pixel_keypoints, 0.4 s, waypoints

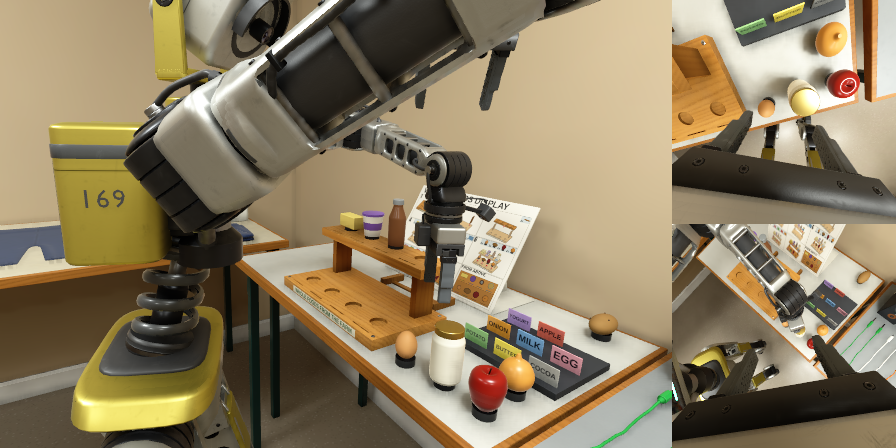R 158 -170 563, 0 72 69, 100 4 -5, 76. L 182 111 753, -3 97 24, 4 24 -97, 84. Base. Camera 462, 3 -97 -24

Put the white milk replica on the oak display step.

R635167500579310500651313500 L620535469623653468605614472 B500500500
